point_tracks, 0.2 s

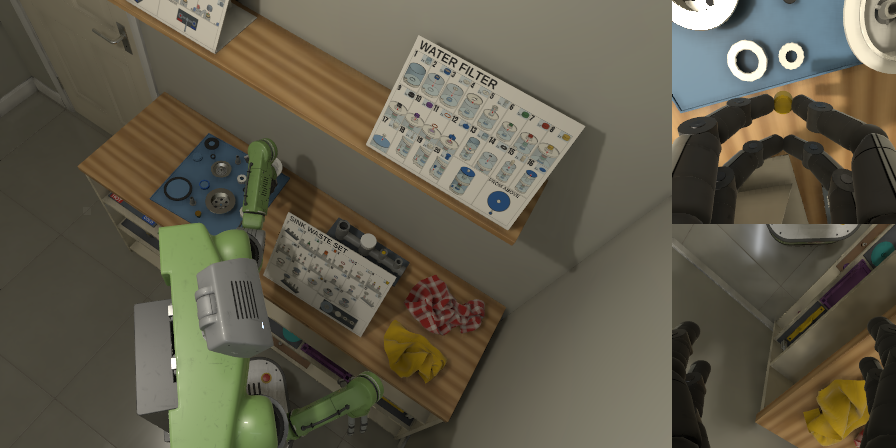R 45 541 1522, -12 46 88, -20 -88 44, 126, tips 18 -74 147, 18 74 147, -18 74 147, -18 -74 147. L -267 -118 1868, -12 46 88, 72 -57 39, 12, tips 19 13 147, 18 -15 147, -18 -7 146, -18 6 146. Base. Camera 1775, 12 -46 -88
0: (356.2, 397.9, 1.417)
1: (355.3, 430.2, 1.490)
2: (344.9, 379.6, 1.554)
3: (0.018, -0.074, 0.147)
4: (0.018, 0.074, 0.147)
5: (-0.018, 0.074, 0.147)
6: (-0.018, -0.074, 0.147)
10: (262.0, 172.9, 1.762)
11: (265.5, 188.4, 1.874)
12: (258.8, 193.1, 1.861)
13: (0.019, 0.013, 0.147)
14: (0.018, -0.015, 0.147)
15: (-0.018, -0.007, 0.146)
16: (-0.018, 0.006, 0.146)
base: (0.000, 0.000, 0.000)

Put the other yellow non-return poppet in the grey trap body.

0: (356.2, 398.0, 1.417)
1: (355.3, 430.3, 1.490)
2: (345.0, 379.7, 1.554)
10: (275.8, 171.9, 1.737)
11: (277.5, 188.8, 1.846)
12: (273.1, 191.6, 1.839)
13: (0.019, 0.008, 0.145)
14: (0.018, -0.008, 0.145)
15: (-0.018, -0.003, 0.144)
16: (-0.018, 0.002, 0.144)
